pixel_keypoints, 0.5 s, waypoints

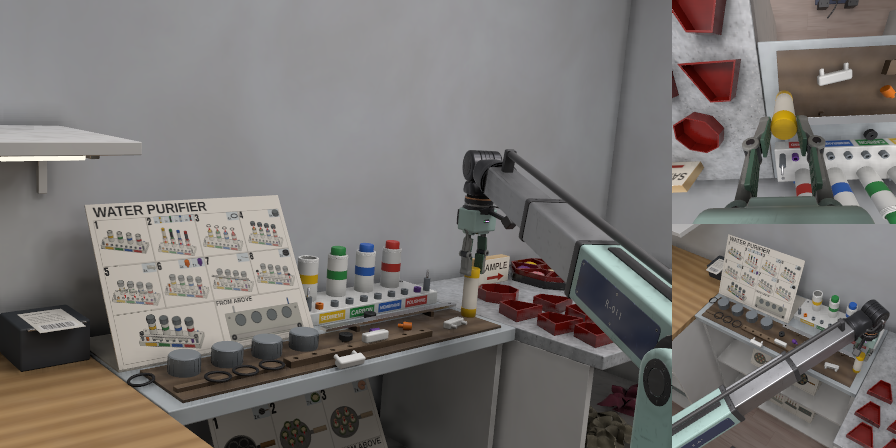R 306 97 1744, -6 98 17, -77 6 -63, 33. Base. Camera 495, 6 -98 -17

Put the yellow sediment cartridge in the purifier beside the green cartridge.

R614423488612503482606503494 B500500500
